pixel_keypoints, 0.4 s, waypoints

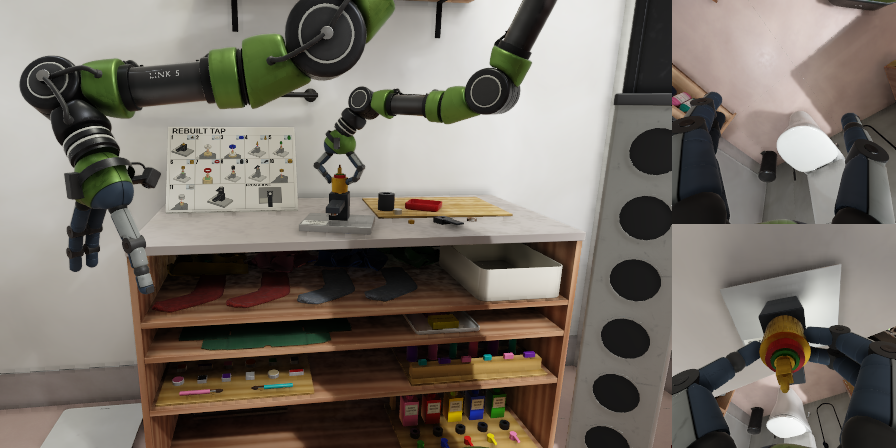R 10 -115 1360, -1 97 24, 97 7 -24, 39, tips 0 -29 129, 12 27 130, -12 28 131. L -295 61 629, -1 97 24, 81 15 -56, 126, tips 0 75 145, 12 -74 147, -12 -74 147. Base. Camera 344, 1 -97 -24

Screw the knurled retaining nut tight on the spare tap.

R503376498491439491515439508t500496500i500504500m500504500 L267432500 B500500500
